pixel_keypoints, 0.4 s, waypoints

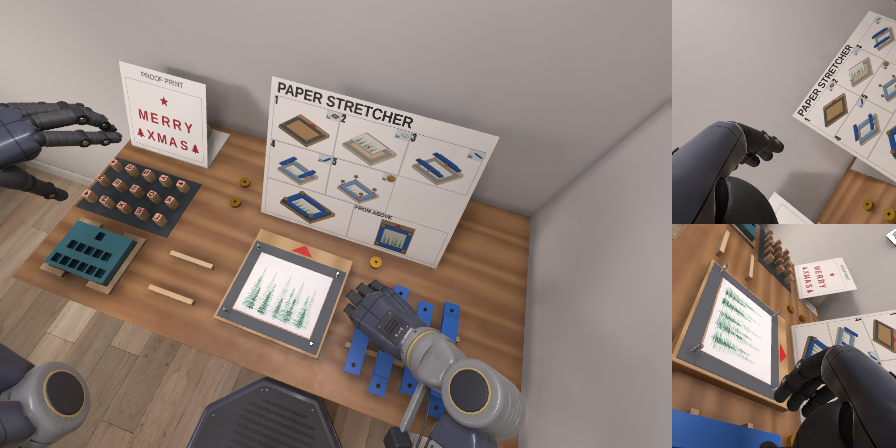R 57 165 557, -1 19 98, -77 -63 11, 37, tips 15 21 124, 21 73 126, 4 73 125, -13 73 122, -28 75 109. L -347 -82 443, 21 2 98, -71 69 14, 96, tips 15 12 123, 21 -106 124, 4 -106 125, -13 -107 122, -28 -104 102. Base. Camera 1470, 4 -47 -88

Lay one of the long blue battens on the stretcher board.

R570668537571668526544652525t500500500i500500500m500500500r500500500l500500500 L139375501 B500500500
